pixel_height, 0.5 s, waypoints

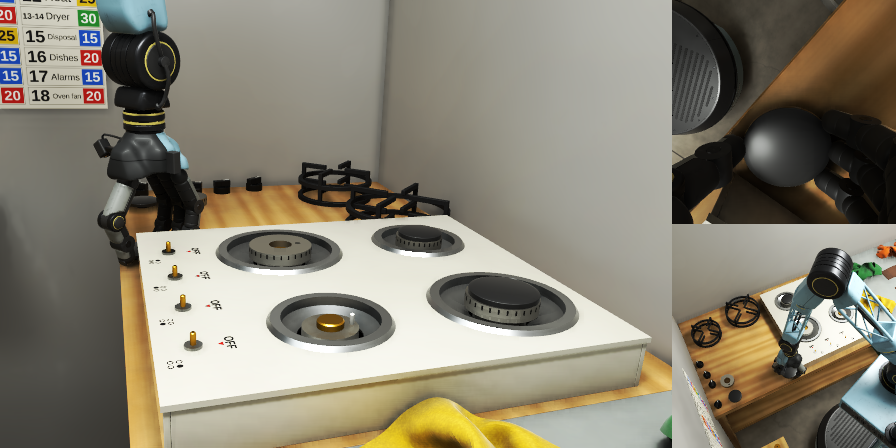R -275 340 959, 0 100 1, 53 -1 85, 75, tips 0 -47 175, 30 41 178, 0 51 178, -30 42 178. Camera 365, 1 30 95, 100 -4 0

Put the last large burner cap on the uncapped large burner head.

R166195106500500500485t500522496i500492499m500479498r500493499
